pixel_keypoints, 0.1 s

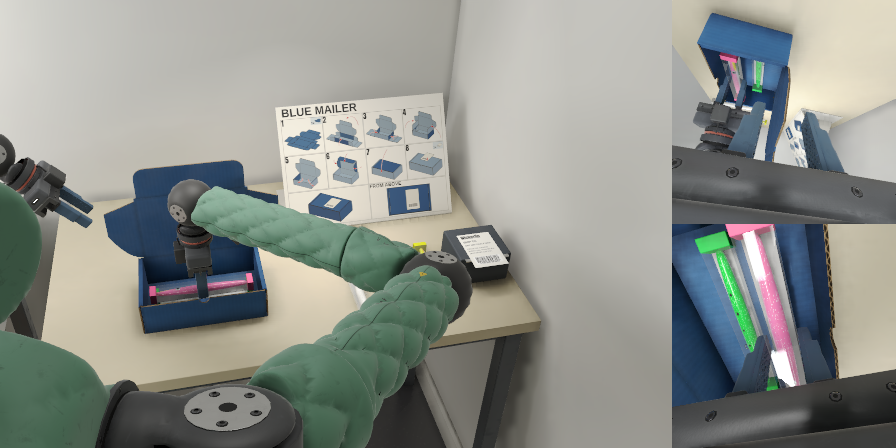R -275 128 1443, -2 81 59, 23 58 -78, 29. L -503 -20 1405, 64 51 57, -24 -58 78, 40. Base. Camera 1880, 2 -81 -59

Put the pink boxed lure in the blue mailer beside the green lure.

R363543514367599512369620516 L197435500251471500249496500
